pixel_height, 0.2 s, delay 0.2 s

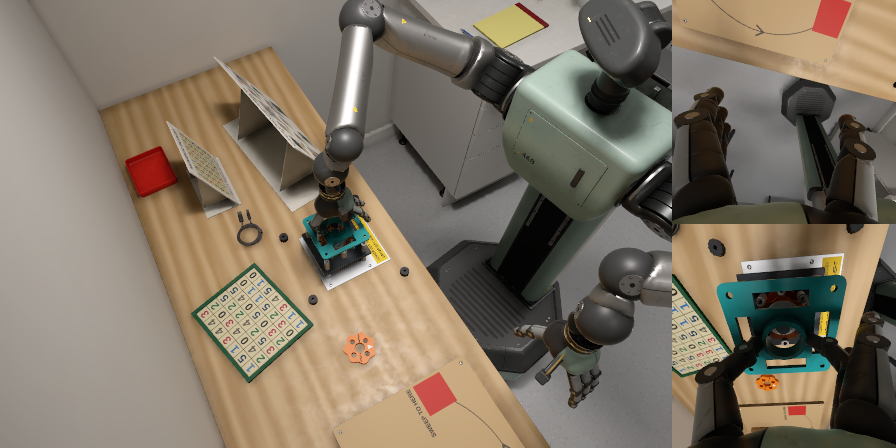R -41 1066 637, 0 100 0, 88 0 47, 47, tips 0 -33 144, 23 89 140, 0 32 146, -23 80 145. L 367 945 256, 0 100 0, -60 0 80, 126, tips 0 76 145, 23 -74 147, 0 -74 147, -23 -74 147. Base. Camera 1222, -3 86 51, 100 4 0

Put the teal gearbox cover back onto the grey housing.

R334226140500500500485t500522493i500500500m500467488r500500500 L550361276500500500500 B500500500
